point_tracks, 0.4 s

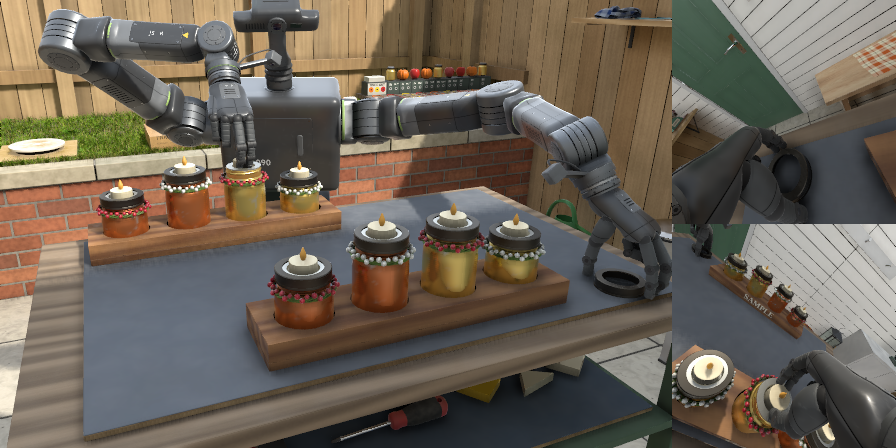R -174 -123 1072, 0 94 34, 32 32 -89, 32, tips 15 22 124, 24 69 126, 6 69 125, -10 41 61, -21 40 55. L 446 85 906, 1 94 35, -67 -25 70, 83, tips 15 2 124, 24 -96 126, 7 -96 125, -10 -40 66, -21 -39 59. Base. Camera 1290, 0 -93 -36
0: (237.2, 91.0, 1.031)
1: (238.9, 153.7, 1.095)
2: (243.6, 159.8, 1.049)
3: (0.015, 0.022, 0.124)
4: (0.024, 0.069, 0.126)
5: (0.006, 0.069, 0.125)
6: (-0.010, 0.041, 0.061)
7: (-0.021, 0.040, 0.055)
10: (631.6, 204.7, 0.864)
11: (586.6, 267.0, 0.942)
12: (653.3, 288.1, 0.870)
13: (0.015, 0.002, 0.124)
14: (0.024, -0.096, 0.126)
15: (0.007, -0.096, 0.125)
16: (-0.010, -0.040, 0.066)
17: (-0.021, -0.039, 0.059)
base: (0.000, 0.000, 0.000)

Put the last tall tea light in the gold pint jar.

0: (237.2, 91.0, 1.031)
1: (238.6, 153.4, 1.097)
2: (243.8, 160.1, 1.047)
3: (0.015, 0.020, 0.125)
4: (0.024, 0.071, 0.126)
5: (0.006, 0.071, 0.125)
6: (-0.010, 0.041, 0.060)
10: (631.5, 204.9, 0.864)
11: (590.8, 268.5, 0.937)
12: (648.2, 286.7, 0.875)
13: (0.015, -0.005, 0.125)
14: (0.023, -0.089, 0.126)
15: (0.006, -0.088, 0.125)
